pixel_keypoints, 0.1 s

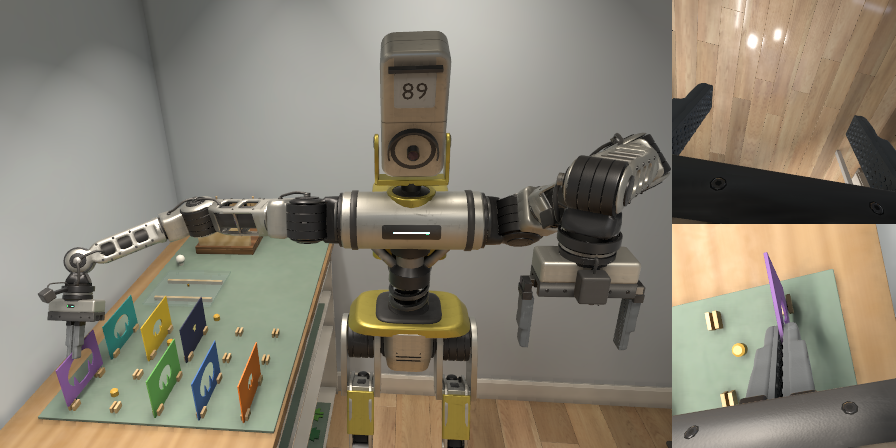R -593 292 1205, -2 100 -9, -99 -1 13, 2. L 305 146 689, 4 91 41, 99 0 -11, 110. Base. Camera 860, -4 -91 -41

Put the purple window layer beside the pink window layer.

R240587481238668482232667481 L747544500 B500500500
